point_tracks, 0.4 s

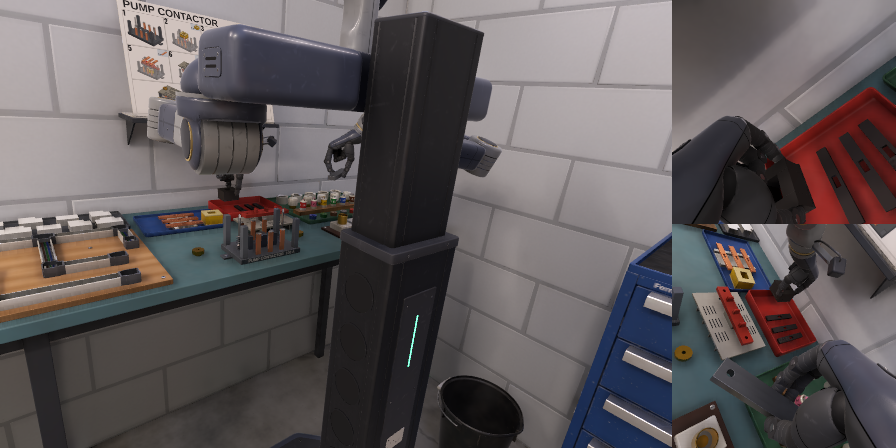R 7 -160 1162, -10 95 31, -96 -17 22, 18, tips 16 29 125, 24 63 126, 6 63 125, -10 43 56, -22 42 51. L -338 -114 1231, -10 95 31, 64 30 -71, 28, tips 13 -17 124, 13 -76 125, 6 -45 63, -10 -43 56, -22 -41 51. Base. Camera 390, 9 -95 -31
0: (341.4, 132.0, 1.125)
1: (343.3, 172.3, 1.158)
2: (331.4, 170.6, 1.167)
3: (0.016, 0.029, 0.125)
4: (0.024, 0.063, 0.126)
5: (0.006, 0.063, 0.125)
6: (-0.010, 0.043, 0.056)
7: (-0.022, 0.042, 0.051)
10: (232.9, 151.8, 1.194)
11: (235.7, 190.1, 1.214)
12: (229.2, 186.7, 1.248)
13: (0.013, -0.017, 0.124)
14: (0.013, -0.076, 0.125)
15: (0.006, -0.045, 0.063)
16: (-0.010, -0.043, 0.056)
17: (-0.022, -0.041, 0.051)
base: (0.000, 0.000, 0.000)

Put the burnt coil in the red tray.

0: (341.4, 131.8, 1.125)
1: (341.0, 171.8, 1.160)
2: (333.7, 170.7, 1.165)
3: (0.018, 0.055, 0.115)
4: (0.022, 0.048, 0.121)
5: (0.006, 0.050, 0.120)
10: (235.8, 164.3, 1.212)
11: (235.3, 201.4, 1.233)
12: (231.0, 198.9, 1.256)
13: (0.015, -0.050, 0.114)
14: (0.019, -0.042, 0.114)
17: (-0.021, -0.041, 0.051)
